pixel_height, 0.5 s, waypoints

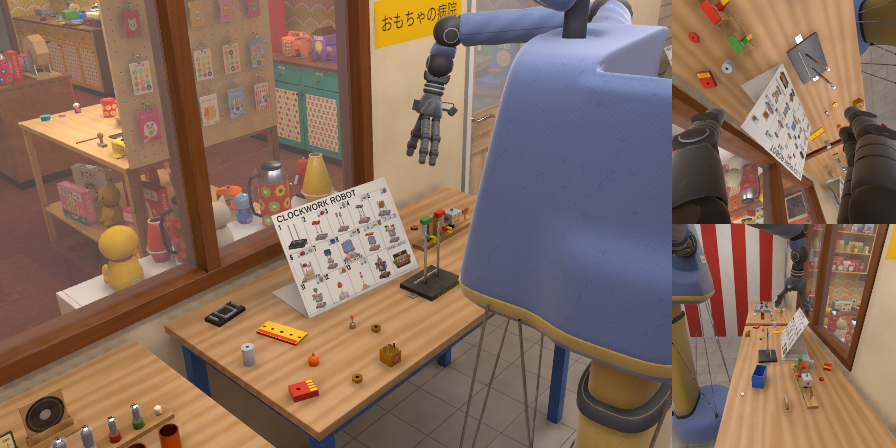R 214 645 1846, -25 94 -22, 17 -19 -97, 152, tips 0 -92 177, 15 90 178, -15 90 178. Base. Camera 1000, -2 42 91, 100 5 0

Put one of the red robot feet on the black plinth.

R433144366526485487500t500500500i500500500m500500500 B500500500
